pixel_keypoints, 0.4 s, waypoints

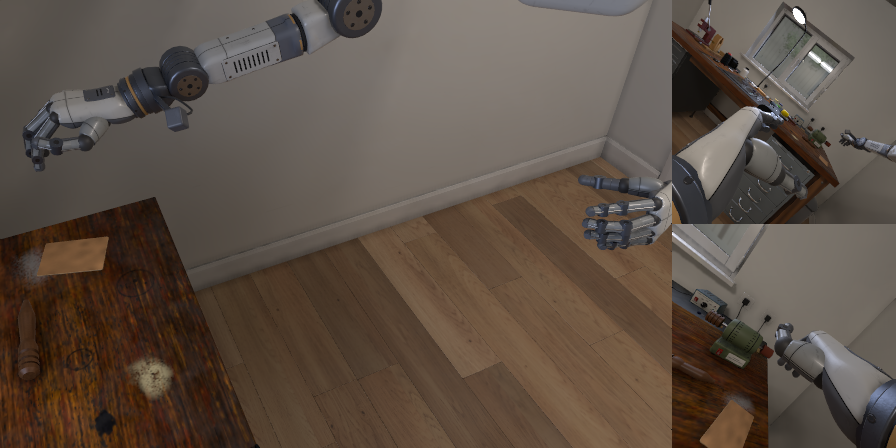R -395 -84 864, -55 75 37, -75 -24 -62, 0, tips 53 89 71, 21 67 126, 4 67 126, -13 61 121, -27 70 109. L 358 -38 859, -97 -10 24, 26 -46 85, 96, tips 15 12 123, 21 -106 124, 4 -106 125, -13 -107 122, -28 -104 102. Camera 1538, -1 -75 -66

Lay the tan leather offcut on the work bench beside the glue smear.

R274392572t500500500i500500499m500500500r500500500l502500500 L821544572
